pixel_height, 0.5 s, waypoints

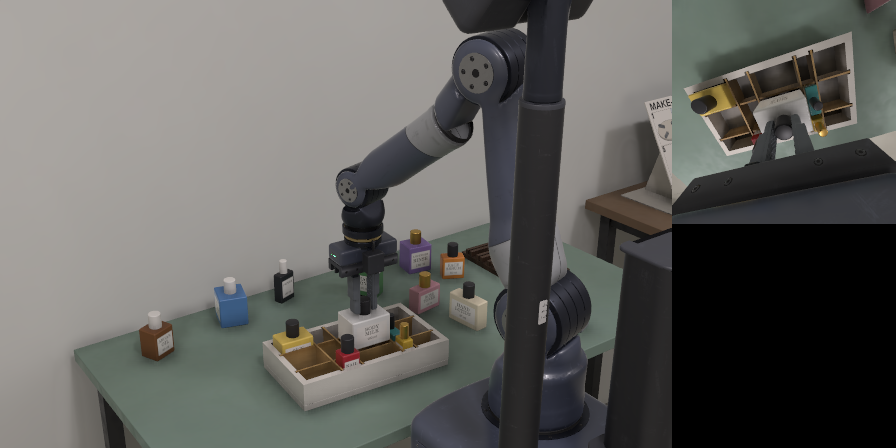R 34 772 1443, 0 100 0, 88 0 48, 23. Base. Camera 899, -1 39 92, 100 2 0

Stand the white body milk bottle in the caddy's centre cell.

R363309115500500500477 B500500500
